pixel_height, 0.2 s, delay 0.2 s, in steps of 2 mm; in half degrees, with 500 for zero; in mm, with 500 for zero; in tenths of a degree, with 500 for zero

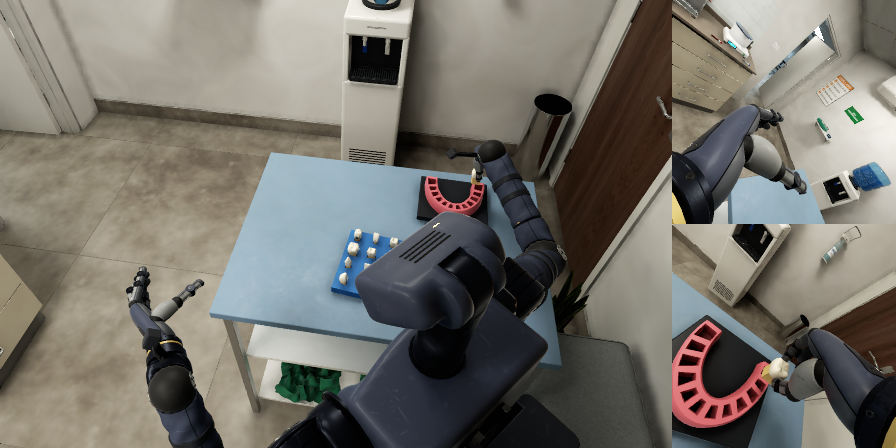R 445 1008 1102, 14 99 9, 18 -12 98, 15, tips 15 26 124, 15 68 125, 6 45 63, -10 42 56, -22 41 51. L -312 769 536, 25 5 97, 97 -5 -25, 96, tips 15 12 123, 21 -106 124, 4 -106 125, -13 -107 122, -28 -104 102. Base. Camera 1997, 1 75 66, 100 -1 0

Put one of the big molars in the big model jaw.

R483169490501510499485t502518495i502482495m500500500r500500501l500500500 L169278614 B500500500
